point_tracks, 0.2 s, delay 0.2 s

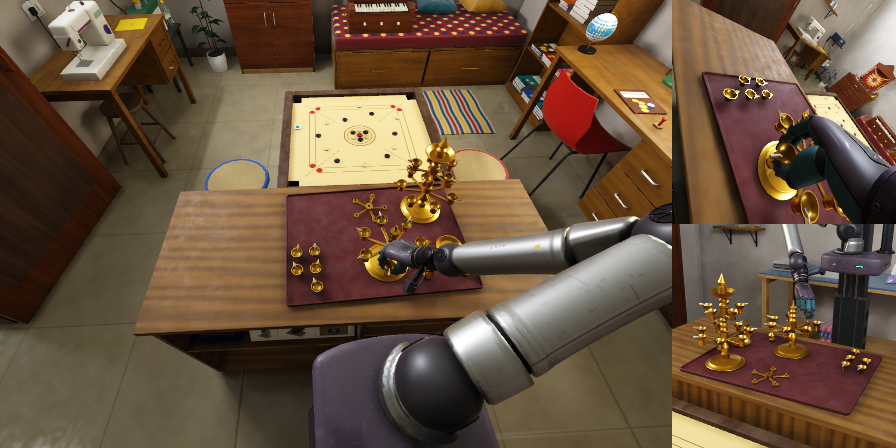R 158 129 871, -5 54 84, -70 -62 36, 12, tips 15 35 123, 23 63 125, 6 62 124, -10 42 56, -22 42 51. Base. Head -6 54. Camera 1710, 0 -58 -81
0: (398.3, 248.1, 0.770)
1: (393.1, 271.0, 0.865)
2: (384.8, 263.6, 0.877)
3: (0.015, 0.035, 0.123)
4: (0.023, 0.063, 0.125)
5: (0.006, 0.062, 0.124)
6: (-0.010, 0.042, 0.056)
7: (-0.022, 0.042, 0.051)
base: (0.000, 0.000, 0.000)
head: (-0.099, 0.951)

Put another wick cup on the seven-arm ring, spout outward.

0: (397.5, 250.2, 0.778)
1: (390.9, 271.3, 0.875)
2: (385.7, 266.7, 0.883)
3: (0.016, 0.042, 0.121)
4: (0.023, 0.058, 0.124)
5: (0.006, 0.059, 0.123)
7: (-0.021, 0.041, 0.051)
head: (-0.099, 0.950)
